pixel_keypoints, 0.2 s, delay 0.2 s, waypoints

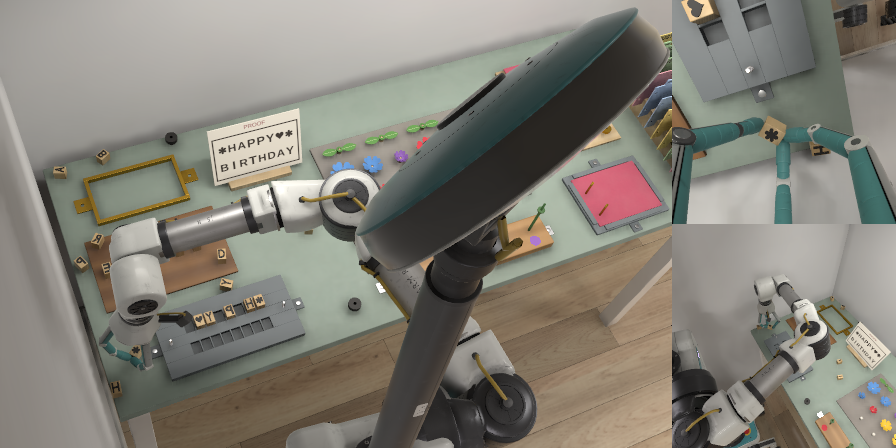R -375 244 1581, -23 50 83, -40 73 -55, 16, tips 0 -31 201, 6 2 199, -6 2 199. Base. Camera 1572, 11 -50 -86

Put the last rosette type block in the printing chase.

R337611510334650505335665511t500504499i497497498m502497498 B500500500
